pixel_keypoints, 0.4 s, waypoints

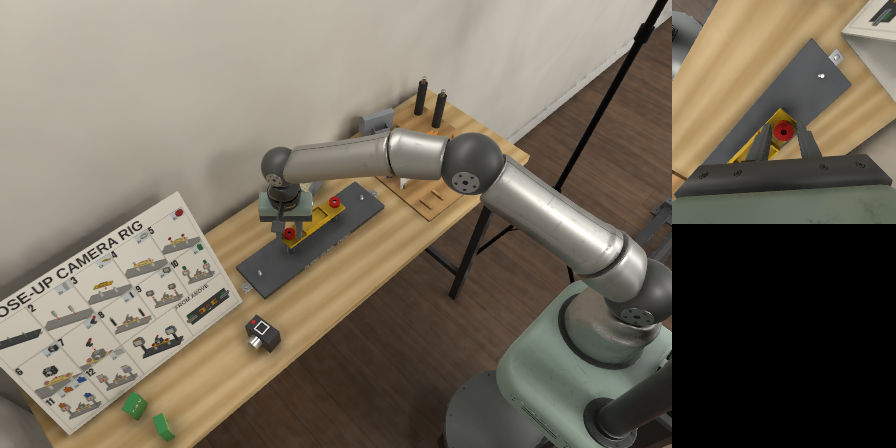R -107 20 1174, 0 58 81, -100 1 -1, 35. Base. Camera 1060, 1 -58 -82

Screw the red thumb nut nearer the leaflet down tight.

R449463500458505506448517495 B500500500
